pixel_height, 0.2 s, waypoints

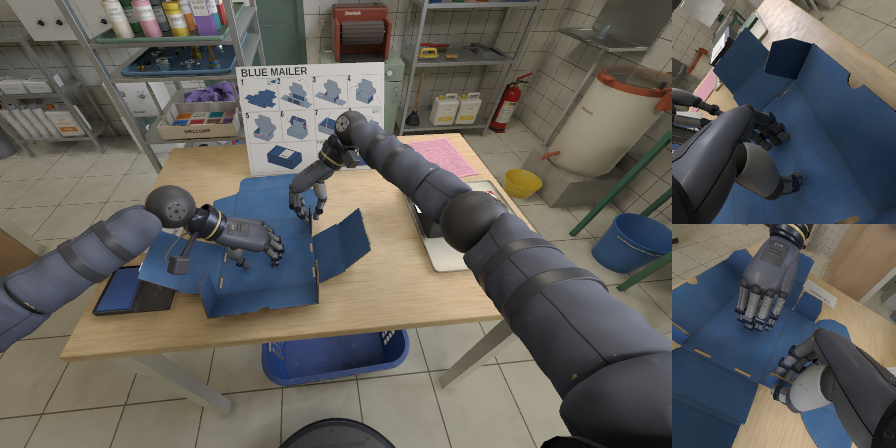R -63 478 461, 3 97 -22, -99 0 -14, 8, tips 15 34 124, 21 58 126, 4 57 125, -13 59 122, -28 61 109. L -173 516 351, -1 100 10, -99 1 -14, 46, tips 15 -17 124, 21 -77 125, 4 -78 125, -12 -78 122, -28 -80 109. Base. Camera 534, 0 74 67, 100 0 0

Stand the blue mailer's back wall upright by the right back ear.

R309215054499500500492t500504500i500494500m500495500r500495500l500495500 L258265006498501500506t500503501i501495501m500500500r500500500l500500500 B500500500
